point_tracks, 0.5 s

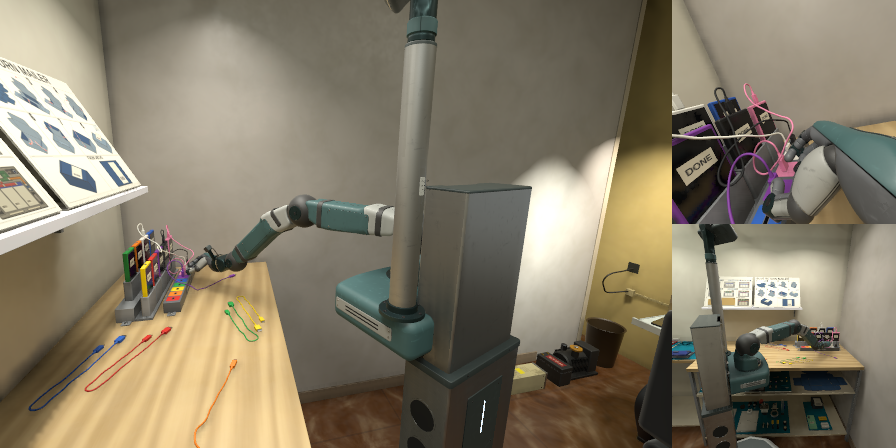R -565 171 1246, -90 43 -5, -20 -31 93, 16, tips 18 25 107, 17 70 108, 7 44 70. Base. Camera 501, 3 -98 -20
0: (215.1, 254.3, 1.252)
1: (185.0, 270.3, 1.229)
2: (187.1, 266.1, 1.263)
3: (0.018, 0.025, 0.107)
4: (0.017, 0.070, 0.108)
5: (0.007, 0.044, 0.070)
base: (0.000, 0.000, 0.000)

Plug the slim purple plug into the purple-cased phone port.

0: (221.5, 249.3, 1.250)
1: (191.5, 265.1, 1.229)
2: (193.6, 261.0, 1.262)
4: (0.017, 0.068, 0.107)
5: (0.007, 0.044, 0.074)
